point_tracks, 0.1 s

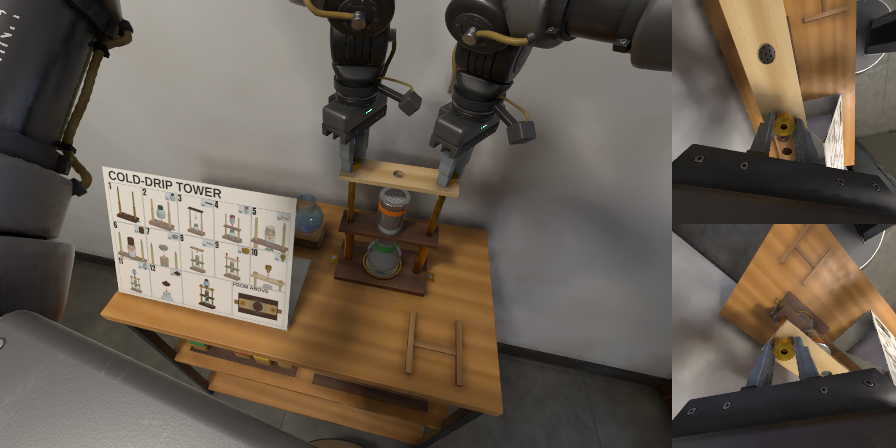R 198 -85 557, 0 65 76, -77 49 -42, 27. L 32 -115 583, 0 65 76, -64 58 -49, 26. Base. Head 21 49. Camera 693, 0 -65 -76
0: (471.5, 110.0, 0.467)
1: (457.8, 168.1, 0.567)
2: (440.9, 179.7, 0.547)
10: (355.6, 96.5, 0.491)
11: (344.4, 165.7, 0.571)
12: (360.2, 153.2, 0.594)
base: (0.000, 0.000, 0.000)
head: (0.368, 0.862)

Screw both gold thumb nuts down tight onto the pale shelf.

0: (471.5, 109.8, 0.467)
1: (459.8, 166.4, 0.571)
2: (438.5, 180.9, 0.546)
10: (355.5, 96.8, 0.491)
11: (338.4, 170.5, 0.563)
12: (365.5, 149.5, 0.602)
